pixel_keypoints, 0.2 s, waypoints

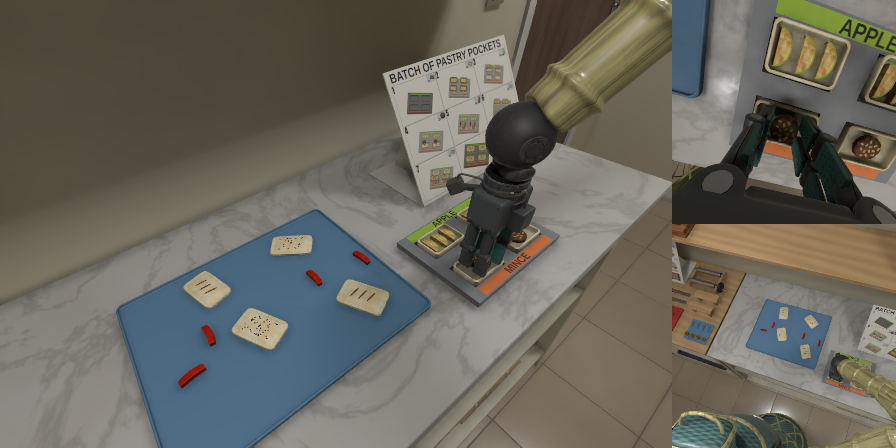R 259 56 616, 5 76 65, 80 -42 43, 34. Base. Camera 499, -6 -76 -65

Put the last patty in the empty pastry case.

R661465500632558497655533504 B500500500
